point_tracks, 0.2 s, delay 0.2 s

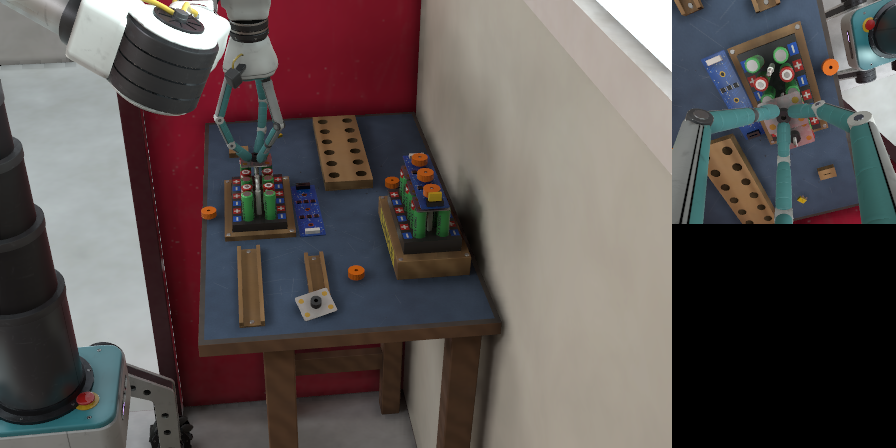R -131 -115 1455, -1 83 56, -73 -38 56, 11, tips 0 -12 199, 10 6 199, -10 6 199. Camera 804, -1 -84 -55
0: (250.7, 85.0, 1.387)
1: (260.8, 155.7, 1.446)
2: (247.8, 149.2, 1.463)
3: (0.000, -0.012, 0.199)
4: (0.010, 0.006, 0.199)
5: (-0.010, 0.006, 0.199)

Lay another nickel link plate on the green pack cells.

0: (251.5, 99.2, 1.400)
1: (259.2, 167.6, 1.462)
2: (250.9, 163.3, 1.473)
3: (0.000, -0.007, 0.197)
4: (0.000, 0.002, 0.196)
5: (0.000, 0.000, 0.195)
